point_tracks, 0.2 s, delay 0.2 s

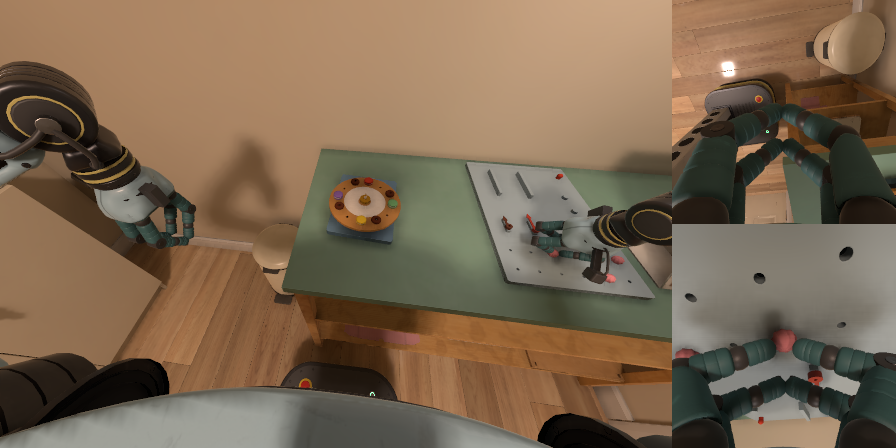R 494 49 513, 14 27 95, -93 -30 23, 11, tips 19 -13 109, 19 14 109, -19 8 109, -19 -6 109. L -285 17 400, 1 60 80, 28 -77 58, 0, tips 18 5 130, 19 -8 130, -19 -8 130, -19 6 130. Base. Camera 456, 0 -61 -80
0: (602.9, 232.2, 0.399)
1: (558.5, 246.4, 0.509)
2: (543.1, 242.0, 0.516)
3: (0.019, -0.013, 0.109)
4: (0.019, 0.014, 0.109)
5: (-0.019, 0.008, 0.109)
6: (-0.019, -0.006, 0.109)
10: (124.2, 182.3, 0.304)
11: (179.1, 228.2, 0.406)
12: (171.4, 237.1, 0.394)
13: (0.018, 0.005, 0.130)
14: (0.019, -0.008, 0.130)
15: (-0.019, -0.008, 0.130)
16: (-0.019, 0.006, 0.130)
base: (0.000, 0.000, 0.000)

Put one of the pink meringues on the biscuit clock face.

0: (605.0, 231.1, 0.396)
1: (557.2, 244.8, 0.508)
2: (547.1, 242.0, 0.512)
3: (0.019, -0.010, 0.107)
4: (0.019, 0.010, 0.107)
5: (-0.019, 0.005, 0.107)
6: (-0.019, -0.002, 0.107)
10: (124.0, 182.3, 0.304)
11: (179.0, 228.2, 0.406)
12: (171.3, 237.1, 0.394)
13: (0.019, 0.004, 0.129)
14: (0.019, -0.005, 0.129)
15: (-0.019, -0.004, 0.129)
16: (-0.019, 0.002, 0.129)
base: (0.000, 0.000, -0.001)
